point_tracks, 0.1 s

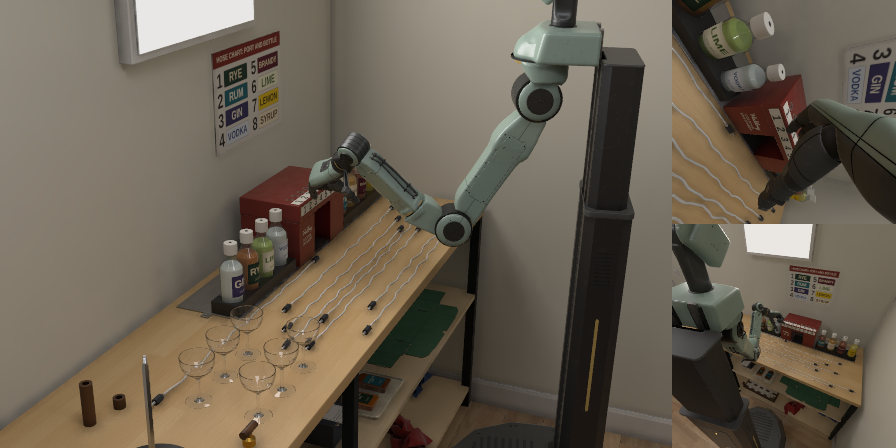R -6 -78 2657, 29 50 82, -92 -10 38, 75, tips 20 -8 149, 20 120 150, 8 52 89, -14 48 80. Base. Camera 1125, 0 -93 -37
0: (320.5, 173.3, 2.559)
1: (348.2, 197.4, 2.638)
2: (317.9, 194.6, 2.675)
3: (0.020, -0.008, 0.149)
4: (0.020, 0.120, 0.150)
5: (0.008, 0.052, 0.089)
6: (-0.014, 0.048, 0.080)
base: (0.000, 0.000, 0.000)

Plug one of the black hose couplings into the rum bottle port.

0: (320.5, 180.5, 2.566)
1: (348.1, 204.3, 2.646)
2: (317.9, 201.4, 2.682)
6: (-0.013, 0.048, 0.080)
